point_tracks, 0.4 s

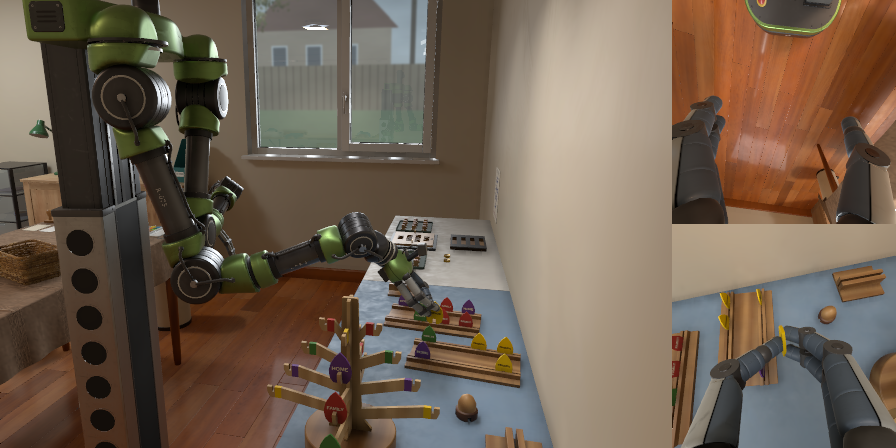R 209 183 1119, 62 78 -7, -36 21 -91, 0, tips 0 -7 143, 12 6 146, -12 6 146. L -426 107 1727, 0 97 24, -100 -1 4, 126, tips 0 75 145, 12 -74 147, -12 -74 147. Base. Camera 1404, 0 -97 -24
0: (395.3, 263.2, 1.127)
1: (430.2, 304.2, 1.128)
2: (428.5, 307.5, 1.110)
3: (0.000, -0.007, 0.143)
4: (0.012, 0.006, 0.146)
5: (-0.012, 0.006, 0.146)
10: (208.3, 220.0, 1.698)
11: (189.3, 253.9, 1.730)
12: (231.5, 254.5, 1.724)
13: (0.000, 0.075, 0.145)
14: (0.012, -0.074, 0.147)
15: (-0.012, -0.074, 0.147)
base: (0.000, 0.000, 0.000)

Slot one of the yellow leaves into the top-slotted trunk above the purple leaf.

0: (380.3, 249.6, 1.008)
1: (419.1, 295.2, 1.012)
2: (417.2, 298.7, 0.994)
3: (0.000, 0.020, 0.124)
4: (0.012, -0.020, 0.131)
5: (-0.012, -0.018, 0.132)
